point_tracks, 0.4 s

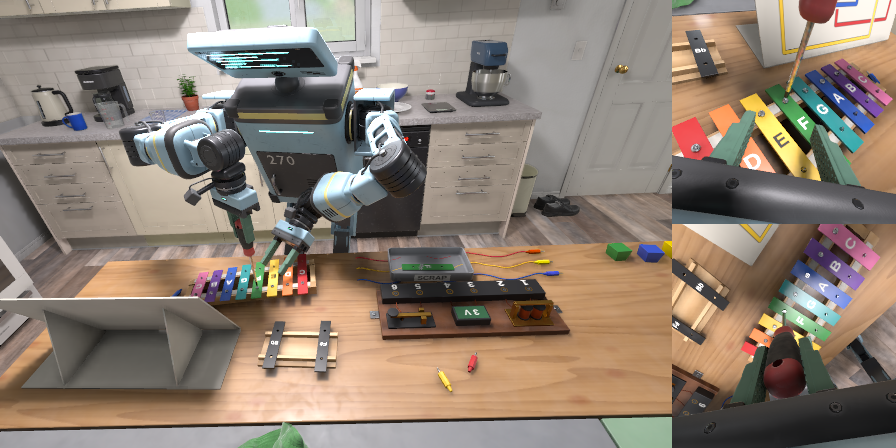R -218 24 787, 7 84 54, -78 -29 56, 32. L -169 113 903, -50 83 -25, -77 -30 56, 60. Base. Camera 637, -5 -85 -53
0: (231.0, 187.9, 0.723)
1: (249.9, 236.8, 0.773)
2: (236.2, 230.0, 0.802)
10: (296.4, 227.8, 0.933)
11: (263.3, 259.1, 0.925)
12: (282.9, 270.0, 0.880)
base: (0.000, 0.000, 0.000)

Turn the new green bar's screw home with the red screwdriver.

0: (232.1, 188.5, 0.722)
1: (248.0, 233.0, 0.789)
2: (239.2, 234.5, 0.786)
10: (296.4, 227.9, 0.933)
11: (263.2, 259.2, 0.925)
12: (282.9, 270.1, 0.880)
